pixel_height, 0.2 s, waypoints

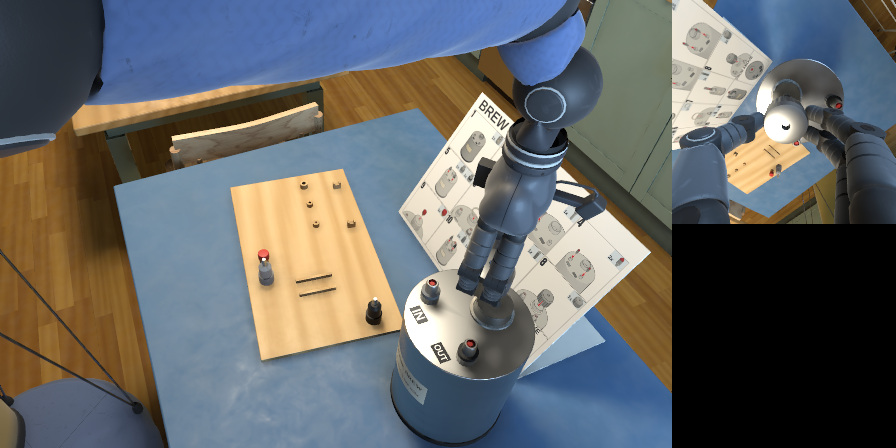R 201 544 434, -1 100 0, -51 0 -86, 50, tips 0 -36 176, 15 36 178, -15 36 178. Base. Camera 845, 0 73 68, 100 0 0

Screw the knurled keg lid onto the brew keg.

R491266297500498499485t500520494i500484496m500484496 B500500500
